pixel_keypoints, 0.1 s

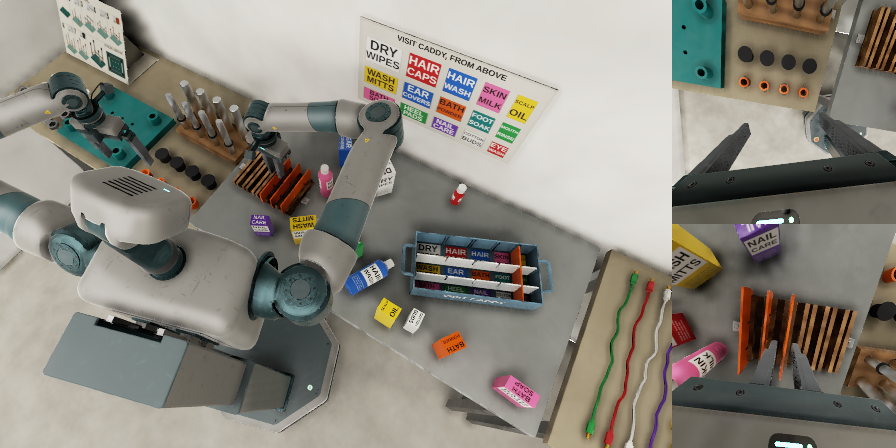R -197 -175 1209, 3 43 90, -85 -46 25, 26. L -628 -203 1101, 3 43 90, 97 20 -13, 128. Base. Camera 1890, -3 -43 -90

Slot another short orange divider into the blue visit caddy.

R435395521447431519436422519 L269359500 B500500500
